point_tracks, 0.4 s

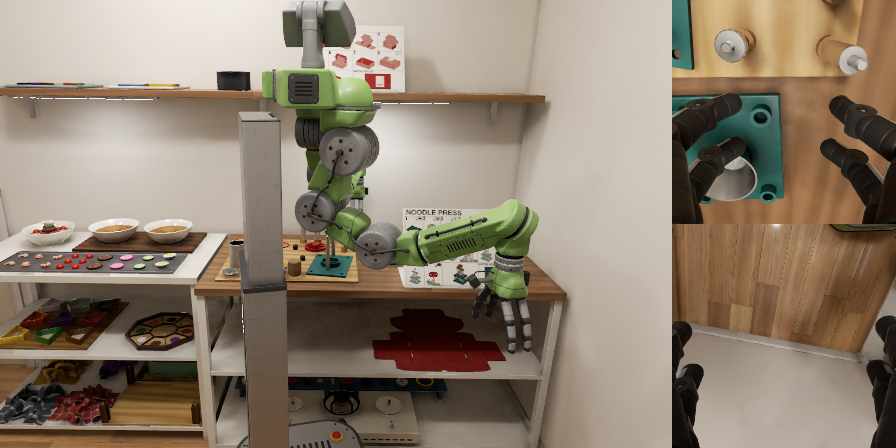R 368 235 1049, -2 95 30, -23 -30 93, 126, tips 18 -74 147, 18 74 147, -18 74 147, -18 -74 147. L 89 -30 2050, -1 95 30, 3 -30 95, 62, tips 19 40 147, 18 -38 147, -18 -38 147, -18 37 146. Base. Camera 1522, 1 -95 -30
0: (505.4, 278.5, 1.012)
1: (518.0, 345.0, 0.981)
2: (481.7, 312.1, 1.116)
3: (0.018, -0.074, 0.147)
4: (0.018, 0.074, 0.147)
5: (-0.018, 0.074, 0.147)
6: (-0.018, -0.074, 0.147)
10: (356.0, 189.5, 2.014)
11: (355.2, 213.5, 2.089)
12: (355.4, 218.9, 2.011)
13: (0.019, 0.040, 0.147)
14: (0.018, -0.038, 0.147)
15: (-0.018, -0.038, 0.147)
16: (-0.018, 0.037, 0.146)
base: (0.000, 0.000, 0.000)

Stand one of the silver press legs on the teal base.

0: (505.4, 278.5, 1.012)
1: (517.9, 345.0, 0.981)
2: (481.6, 312.0, 1.116)
10: (339.0, 186.7, 2.060)
11: (338.7, 210.7, 2.129)
12: (338.4, 214.9, 2.064)
13: (0.018, 0.036, 0.146)
14: (0.018, -0.033, 0.146)
15: (-0.018, -0.033, 0.146)
16: (-0.018, 0.032, 0.146)
